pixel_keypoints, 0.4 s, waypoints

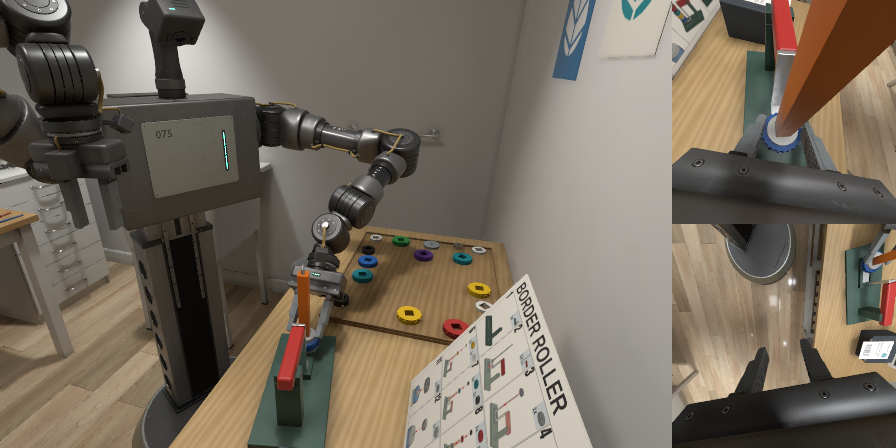R -365 -6 571, -1 92 40, 100 4 -6, 45. L -61 208 740, -24 90 -37, -95 -14 29, 49. Camera 1377, 1 -92 -40

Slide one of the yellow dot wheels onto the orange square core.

R242376501 L506544557476617560510627559
